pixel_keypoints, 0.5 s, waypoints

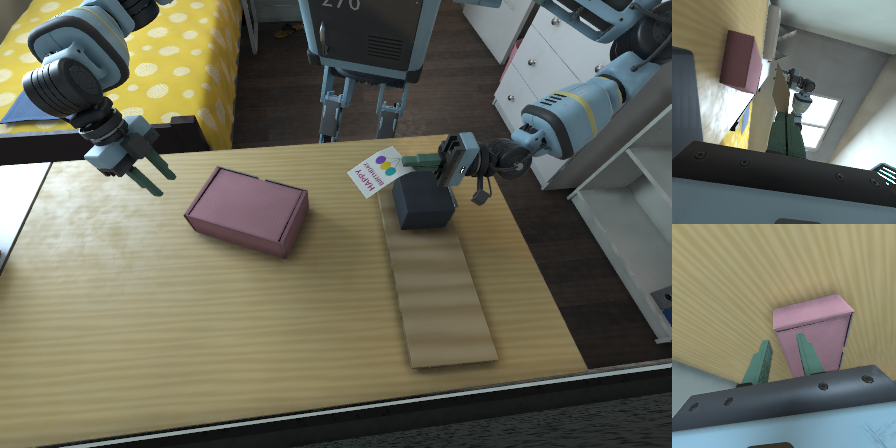R -354 -84 629, 28 59 76, 31 -80 50, 35. L 145 -123 624, -100 6 -7, 3 -53 -85, 0. Base. Camera 653, 2 -52 -86

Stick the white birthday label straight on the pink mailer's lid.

R278366500318452500334422500 L528381572482410535482417526 B500500500
